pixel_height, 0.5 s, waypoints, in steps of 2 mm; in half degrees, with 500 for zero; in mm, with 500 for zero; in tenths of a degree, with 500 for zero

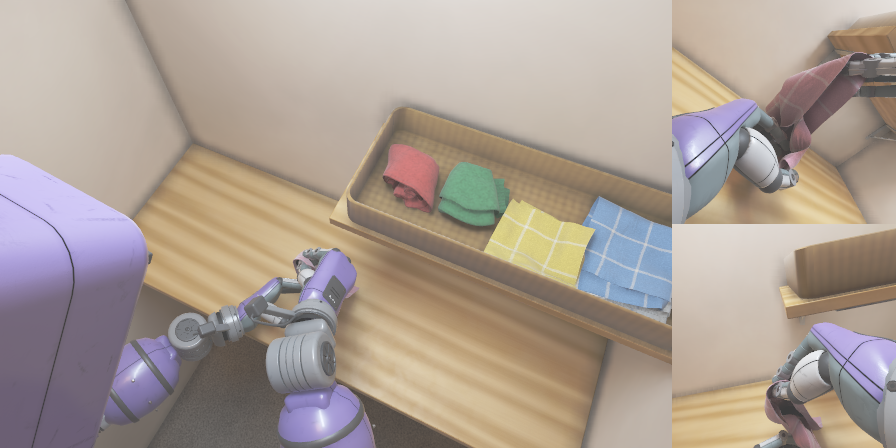R -80 726 344, -40 70 60, 75 -14 65, 0, tips 15 38 125, 22 50 126, 4 48 127, -13 47 121. L -81 862 308, 95 18 -24, -25 1 -97, 27, tips 15 -26 124, 21 -68 125, 4 -68 125, -13 -68 122. Base. Camera 1748, -4 87 49, 100 5 0

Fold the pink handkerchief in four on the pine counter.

R308259511t501509497i499494498m500496498r500500500 L273301444500504500501t500501500i500499500m500501500r500499500 B500500500
